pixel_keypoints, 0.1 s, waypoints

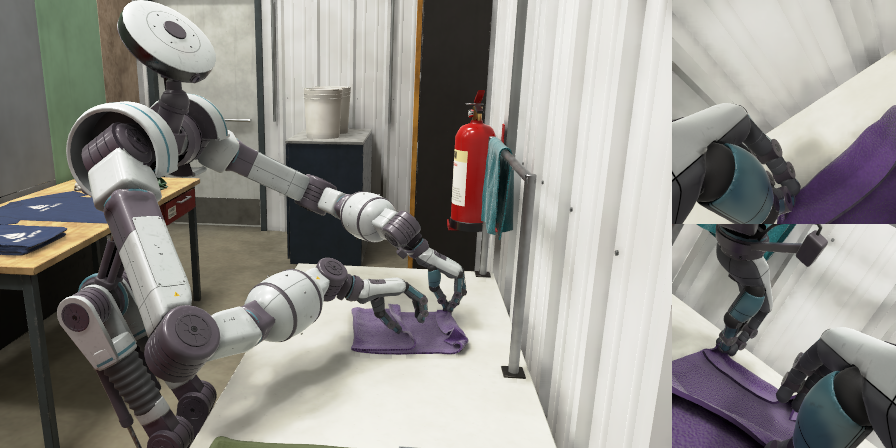R 186 251 1567, 51 81 29, 85 -52 -2, 44, tips 21 26 153, 30 90 154, 6 90 154. L 316 228 1701, 10 96 25, -99 6 15, 0, tips 22 -56 151, 33 -65 154, 6 -65 152. Base. Camera 1502, 0 -97 -26

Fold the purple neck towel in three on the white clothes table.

R557587497569648498587632498t500500500m500499500 L607559500606619500613618500t503476488i496517492m501507497 B500500500
